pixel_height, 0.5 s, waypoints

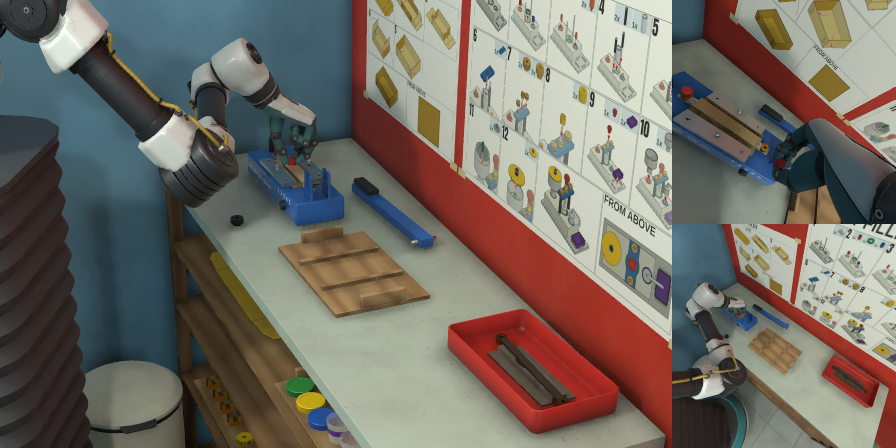R -82 728 1881, -1 100 0, 92 1 39, 9, tips 15 33 125, 24 56 126, 6 56 125, -10 42 56, -22 41 51. Base. Camera 859, 0 42 91, 100 0 0

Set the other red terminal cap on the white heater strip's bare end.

R308165098501501499491t502512497i498492497m501497499r500499501l500500500 B500500500
